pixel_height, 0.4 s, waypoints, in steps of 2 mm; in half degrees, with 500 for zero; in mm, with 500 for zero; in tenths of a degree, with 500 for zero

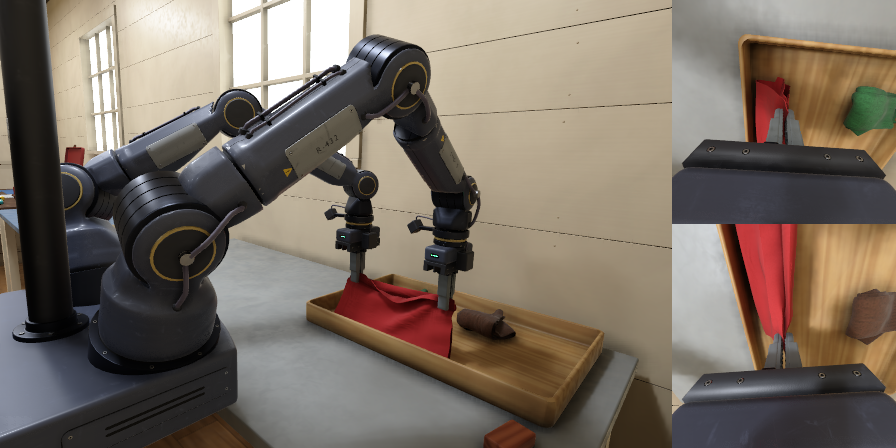R 228 286 760, -1 100 0, 69 1 72, 4. L 58 286 925, 0 100 0, 69 0 72, 4. Base. Camera 1208, 0 17 99, 100 -3 0

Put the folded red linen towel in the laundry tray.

R457322429500500499496 L372294428501500497496 B500500500
